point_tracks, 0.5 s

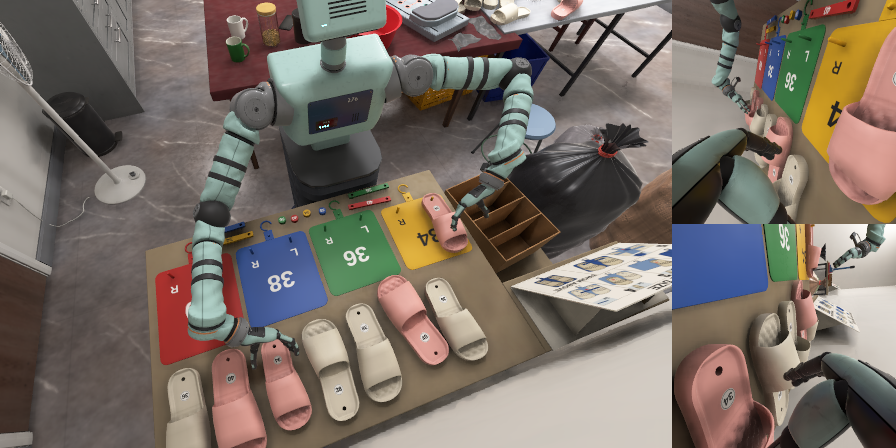R -150 331 777, 24 90 37, 94 -32 15, 81, tips 13 -13 102, 18 88 104, 4 92 104. L 391 -7 918, 17 86 48, 94 -29 18, 81, tips 13 17 100, 17 -93 103, 4 -96 102. Base. Camera 1715, 0 -50 -86
0: (257.9, 318.7, 0.732)
1: (254.3, 364.6, 0.769)
2: (293.6, 349.2, 0.784)
3: (0.013, -0.013, 0.102)
4: (0.018, 0.088, 0.104)
5: (0.004, 0.092, 0.104)
10: (470.3, 183.0, 0.860)
11: (483.5, 215.9, 0.927)
12: (453.7, 225.7, 0.909)
13: (0.013, 0.017, 0.100)
14: (0.017, -0.093, 0.103)
15: (0.004, -0.096, 0.102)
base: (0.000, 0.000, 0.000)

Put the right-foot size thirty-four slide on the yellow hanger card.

0: (258.5, 320.1, 0.744)
1: (254.3, 366.0, 0.778)
2: (293.2, 350.5, 0.795)
3: (0.012, -0.012, 0.102)
4: (0.018, 0.092, 0.103)
10: (470.4, 182.9, 0.860)
11: (483.5, 215.8, 0.927)
12: (453.8, 225.7, 0.909)
14: (0.018, -0.095, 0.100)
15: (0.004, -0.095, 0.102)
